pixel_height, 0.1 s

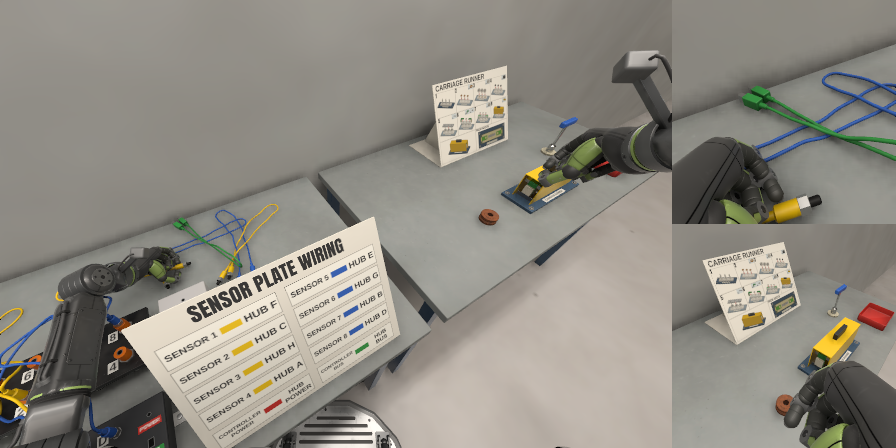R 361 279 368, -37 88 29, 63 1 77, 11, tips 17 29 106, 17 65 108, 6 44 74, -10 40 66, -22 39 60. L -436 623 387, 43 89 18, 41 -1 -91, 13, tips 17 -27 107, 18 -67 108, 6 -43 75, -10 -40 66, -21 -39 60. Base. Head 0 48. Camera 620, 0 74 67, 100 0 0

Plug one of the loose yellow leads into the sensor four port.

R539174340t500500500i500500500m500500500r500500500l500500500 L180269000500500500493t500495500i500505500m499500500r500500500l500500500 B500500500 E500500
